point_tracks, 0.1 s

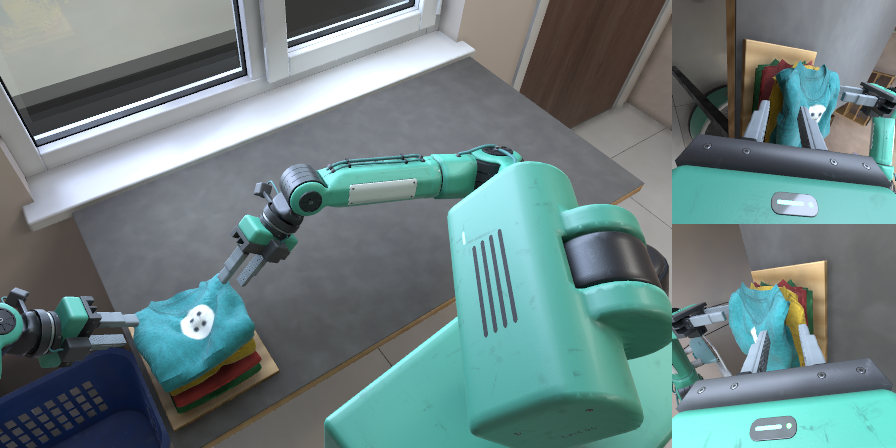R -184 96 980, -62 74 26, 56 19 81, 38. L -357 179 908, 59 13 80, 58 -75 -31, 38. Base. Camera 921, 2 -64 -77
0: (272.6, 227.0, 0.949)
1: (222.0, 274.4, 0.957)
2: (245.0, 277.8, 1.004)
10: (50.7, 331.7, 0.813)
11: (130.8, 317.8, 0.900)
12: (114.9, 341.5, 0.917)
base: (0.000, 0.000, 0.000)

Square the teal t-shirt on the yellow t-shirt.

0: (276.9, 225.0, 0.951)
1: (226.3, 272.2, 0.959)
2: (249.1, 275.6, 1.006)
10: (45.2, 334.7, 0.809)
11: (126.0, 320.5, 0.896)
12: (109.9, 344.3, 0.914)
